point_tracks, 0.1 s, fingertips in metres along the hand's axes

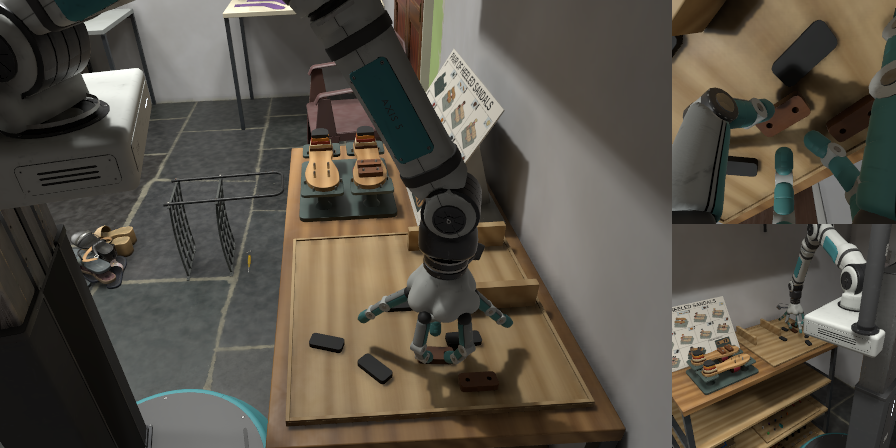R 155 181 779, 4 82 57, -7 57 -82, 39, tips 0 -27 146, 110 -36 132, 16 22 146, -16 22 147, -113 -36 129. Base. Camera 1442, -4 -83 -56
0: (442.4, 282.0, 0.711)
1: (434.4, 327.2, 0.803)
2: (438.1, 356.3, 0.755)
3 thumb: (0.000, -0.027, 0.146)
4 index: (0.110, -0.036, 0.132)
5 middle: (0.016, 0.022, 0.146)
6 ring: (-0.016, 0.022, 0.147)
7 little: (-0.113, -0.036, 0.129)
base: (0.000, 0.000, 0.000)

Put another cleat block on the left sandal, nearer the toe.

0: (441.1, 290.1, 0.720)
1: (433.4, 334.6, 0.811)
2: (436.9, 362.2, 0.765)
3 thumb: (0.000, -0.025, 0.146)
4 index: (0.112, -0.037, 0.129)
5 middle: (0.015, 0.020, 0.146)
6 ring: (-0.014, 0.020, 0.147)
